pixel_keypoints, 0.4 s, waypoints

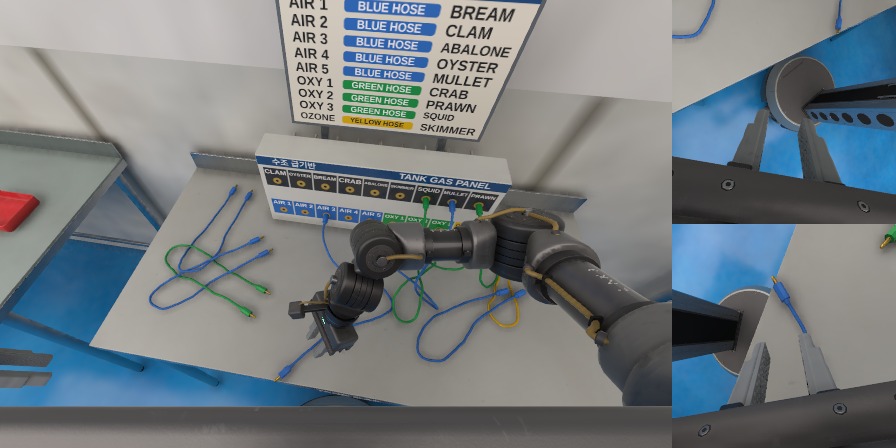R -43 253 649, -38 70 61, -41 -71 57, 30. L -491 241 508, 54 41 74, 60 44 -68, 30. Base. Head 0 54. Camera 790, 0 -58 -81

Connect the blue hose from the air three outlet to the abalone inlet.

R472649586463711567450685554 L118707502205732502207698502 B500500500 E499501
